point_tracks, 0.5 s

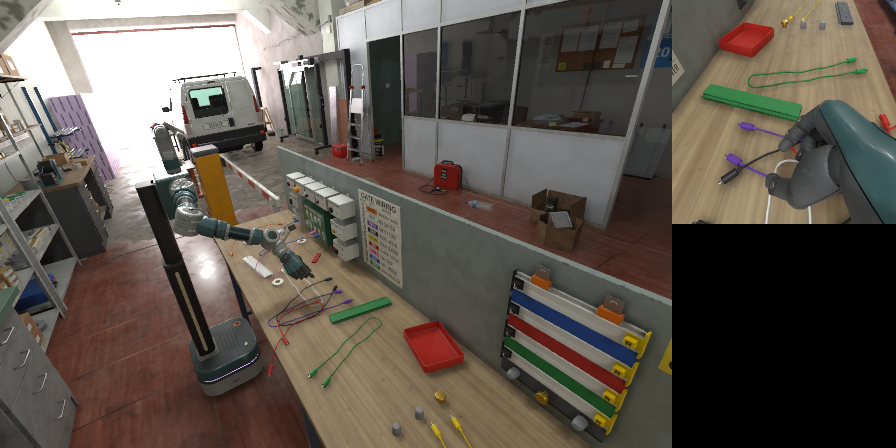R -108 207 1379, 62 57 54, 35 41 -84, 16, tips 15 25 124, 16 69 125, 6 43 74, -10 40 66, -21 39 59. Base. Camera 1763, -11 -89 -44
0: (289.7, 257.4, 1.315)
1: (308.3, 269.7, 1.394)
2: (310.7, 274.2, 1.364)
3: (0.015, 0.025, 0.124)
4: (0.016, 0.069, 0.125)
5: (0.006, 0.043, 0.074)
6: (-0.010, 0.040, 0.066)
7: (-0.021, 0.039, 0.059)
base: (0.000, 0.000, 0.000)

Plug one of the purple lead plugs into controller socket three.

0: (289.5, 257.3, 1.315)
1: (308.1, 269.6, 1.394)
2: (310.5, 274.2, 1.364)
4: (0.015, 0.069, 0.125)
5: (0.007, 0.043, 0.074)
6: (-0.010, 0.041, 0.066)
7: (-0.021, 0.039, 0.060)
base: (0.003, -0.026, -0.003)
